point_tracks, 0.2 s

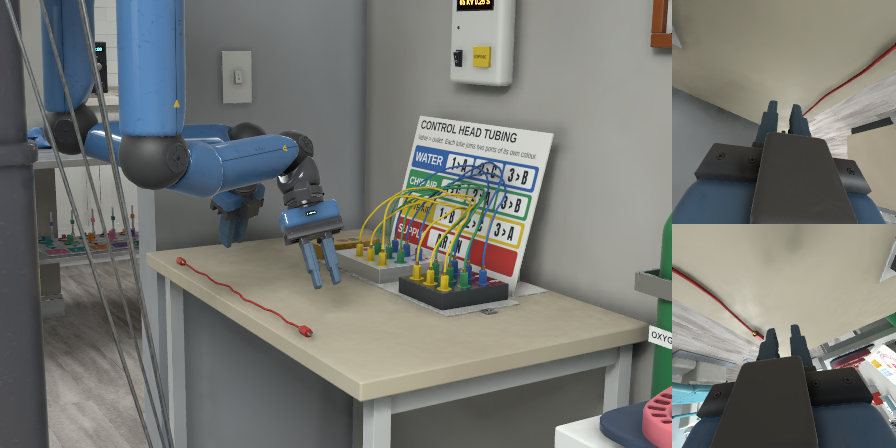R -16 90 1563, 27 94 -20, 95 -22 21, 20. L -207 25 1883, -20 79 59, -69 31 -65, 20. Base. Camera 466, 1 -98 -20
0: (306.2, 208.8, 1.587)
1: (313.5, 280.5, 1.559)
2: (337.0, 274.7, 1.568)
10: (238.9, 186.8, 1.813)
11: (222.7, 239.1, 1.870)
12: (238.2, 232.7, 1.896)
base: (0.000, 0.000, 0.000)

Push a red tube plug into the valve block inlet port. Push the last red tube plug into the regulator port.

0: (294.3, 215.9, 1.587)
1: (302.9, 285.2, 1.544)
2: (326.2, 280.0, 1.557)
10: (228.3, 193.2, 1.816)
11: (207.9, 240.3, 1.882)
12: (224.7, 235.0, 1.906)
